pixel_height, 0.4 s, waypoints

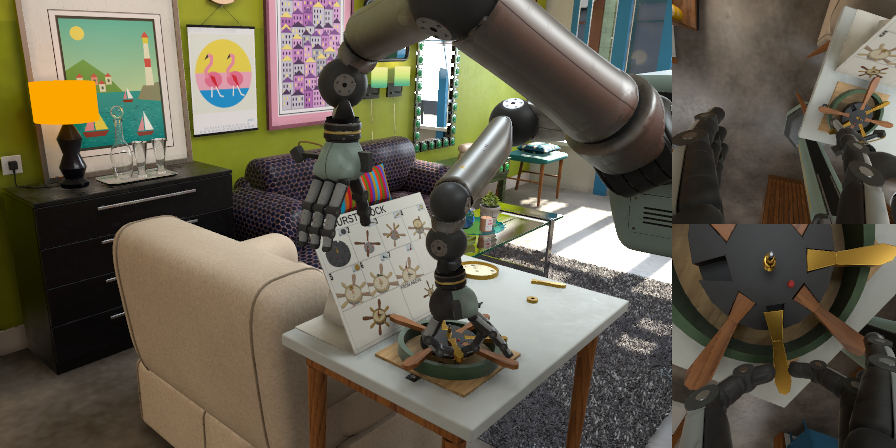R 245 583 1036, 16 99 -5, 99 -16 -2, 12, tips 0 -18 128, 23 91 138, 0 12 131, -23 91 138. L 10 290 933, 0 100 0, 56 0 83, 126, tips 0 76 145, 23 -74 147, 0 -74 147, -23 -74 147. Base. Camera 640, 0 29 96, 100 -1 0

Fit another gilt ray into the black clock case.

R460356052502497501488t500502499i500500500m500497499r500500500 L340227350 B500500500
